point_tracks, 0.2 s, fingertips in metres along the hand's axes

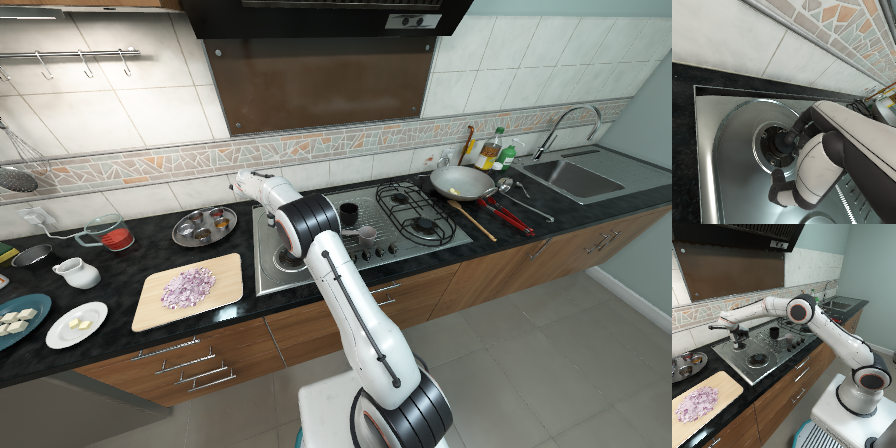R -240 -17 997, -1 76 65, 47 -57 67, 33, tips 22 28 161, 22 104 162, 9 62 105, -14 57 94, -30 56 85. Base. Head -16 42. Camera 679, 0 -74 -67
0: (276.6, 196.6, 0.919)
1: (277.1, 222.6, 0.979)
2: (284.8, 215.9, 1.015)
3 thumb: (0.022, 0.028, 0.161)
4 index: (0.022, 0.104, 0.162)
5 middle: (0.009, 0.062, 0.105)
6 ring: (-0.014, 0.057, 0.094)
7 little: (-0.030, 0.056, 0.085)
base: (0.000, 0.000, 0.000)
head: (-0.283, 0.731)

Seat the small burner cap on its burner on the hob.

0: (275.9, 197.2, 0.920)
1: (276.4, 223.2, 0.980)
2: (284.1, 216.4, 1.016)
4 index: (0.021, 0.105, 0.163)
5 middle: (0.009, 0.061, 0.105)
